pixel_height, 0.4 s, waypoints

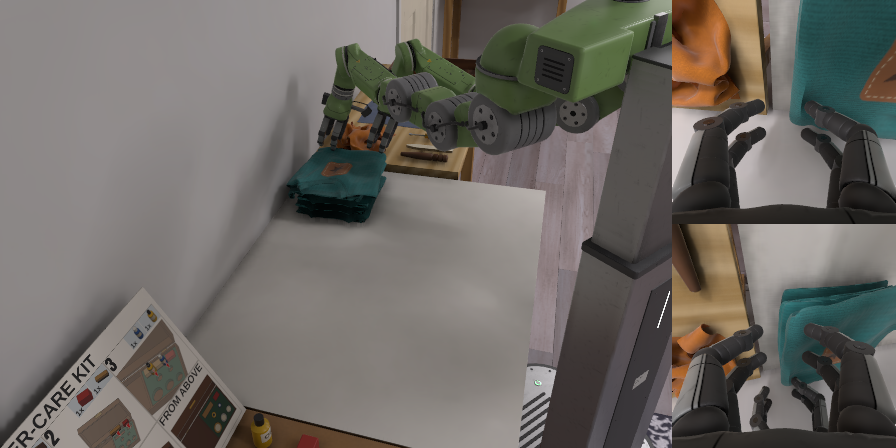R 78 809 1552, -35 93 -15, -26 -25 -93, 45, tips 18 -31 147, 18 30 147, -18 30 147, -18 -30 147. L -57 810 1597, -26 95 15, -30 7 -95, 44, tips 19 30 146, 18 -30 147, -18 -30 146, -18 29 146. Base. Camera 916, -3 57 82, 100 5 0

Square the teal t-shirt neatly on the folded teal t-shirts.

R380127185501500496501t500500500i500500500m500500500r500500500 L322123185503501493499t500500500i500499501m500499500r500500500 B500500500
